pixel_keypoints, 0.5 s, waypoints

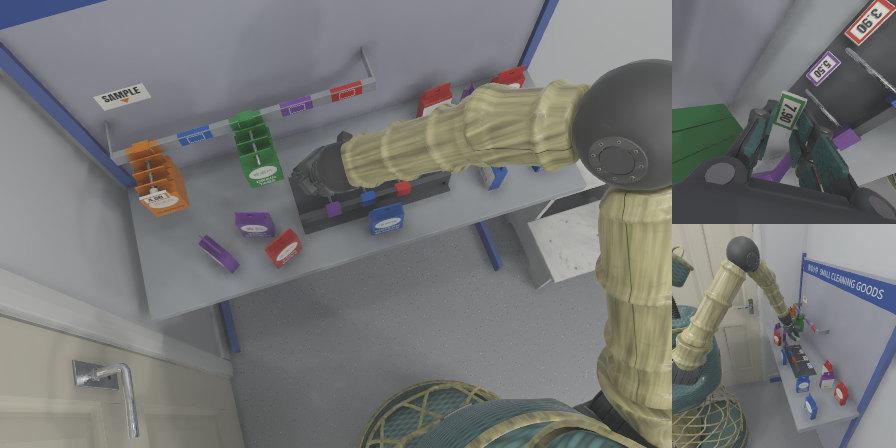R -55 -100 1104, -28 -2 96, 62 75 20, 27. Camera 1115, -5 -34 -94

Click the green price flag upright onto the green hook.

R485469457469438458479440454
